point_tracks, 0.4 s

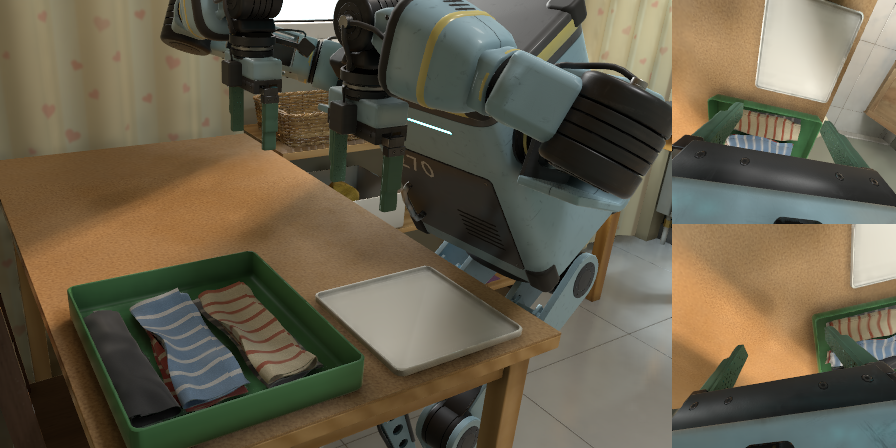R -133 -146 1063, -5 92 38, 52 35 -78, 108. L 34 -49 871, -5 92 40, 52 36 -77, 109. Base. Camera 506, 5 -92 -40
0: (251.5, 54.5, 1.017)
1: (235.1, 121.9, 1.113)
2: (269.1, 141.9, 1.013)
10: (366.7, 93.7, 0.823)
11: (389.5, 201.9, 0.821)
12: (335.1, 170.5, 0.920)
base: (0.000, 0.000, 0.000)

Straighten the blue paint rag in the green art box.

0: (253.5, 52.6, 1.021)
1: (237.3, 119.7, 1.118)
2: (271.3, 139.7, 1.018)
10: (369.3, 91.0, 0.829)
11: (392.4, 198.2, 0.826)
12: (337.9, 168.2, 0.926)
